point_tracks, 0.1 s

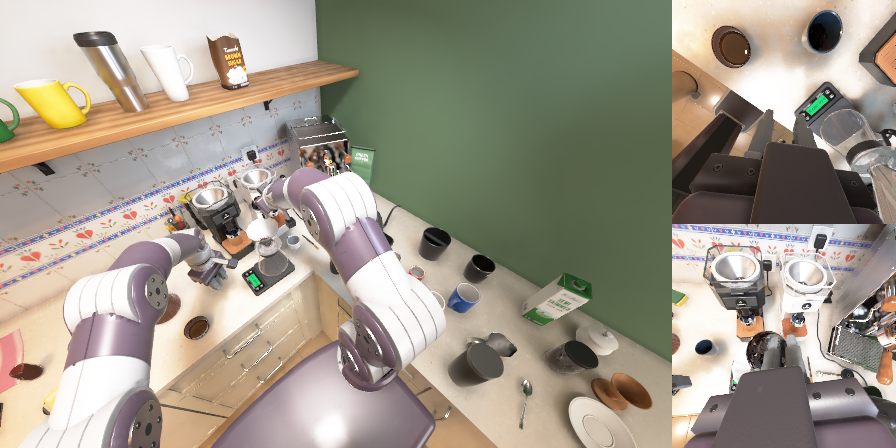R -234 -81 744, -47 -4 88, 65 -69 31, 10. L -388 191 746, -4 65 76, 28 -72 63, 30. Base. Head -40 46. Camera 849, 0 -69 -72
0: (272.7, 196.2, 0.639)
1: (261.2, 201.5, 0.740)
2: (268.0, 195.5, 0.749)
10: (203.6, 261.7, 0.655)
11: (222.9, 273.8, 0.762)
12: (213.7, 287.2, 0.730)
base: (0.000, 0.000, 0.000)
head: (-0.699, 0.804)

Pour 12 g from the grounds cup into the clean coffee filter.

0: (284.4, 195.6, 0.647)
1: (273.3, 199.4, 0.751)
2: (278.6, 196.7, 0.758)
10: (203.7, 261.7, 0.655)
11: (222.9, 273.8, 0.762)
12: (213.7, 287.2, 0.730)
